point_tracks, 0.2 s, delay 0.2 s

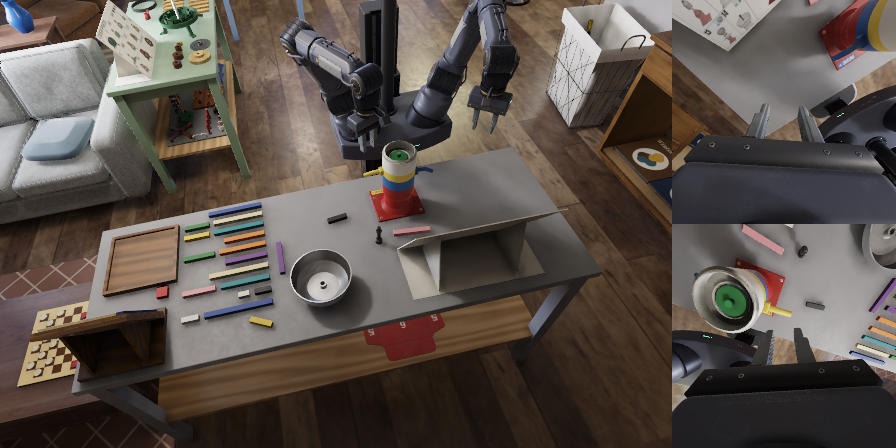R 98 -240 1251, 8 61 78, -80 51 -31, 28. L 449 -296 1254, 8 62 78, -86 -35 36, 40. Base. Camera 1151, -8 -62 -78
0: (366.3, 111.5, 1.157)
1: (373.2, 140.7, 1.259)
2: (361.1, 147.6, 1.244)
10: (490.5, 92.1, 1.160)
11: (472.2, 123.5, 1.265)
12: (491.8, 128.8, 1.243)
base: (0.000, 0.000, 0.000)

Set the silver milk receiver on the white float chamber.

0: (366.0, 111.6, 1.157)
1: (372.9, 140.8, 1.259)
2: (360.7, 147.7, 1.244)
10: (490.1, 92.2, 1.160)
11: (471.8, 123.6, 1.265)
12: (491.4, 128.8, 1.243)
base: (-0.001, -0.062, -0.002)
